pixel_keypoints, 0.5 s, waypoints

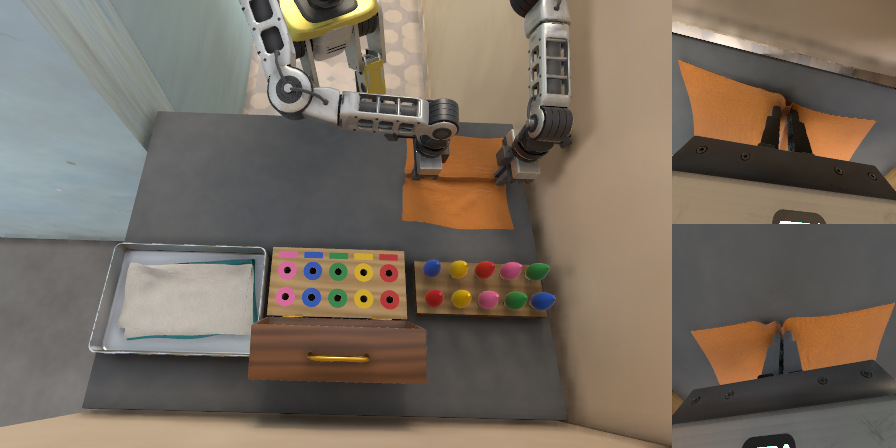R 196 -122 880, -2 37 93, 2 -93 37, 2. L 402 -113 882, -3 37 93, -3 93 -37, 12. Base. Camera 1561, 2 -37 -93

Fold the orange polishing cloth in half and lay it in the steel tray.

R592384501579433500579417503 L686389506662436507660423503 B500500500
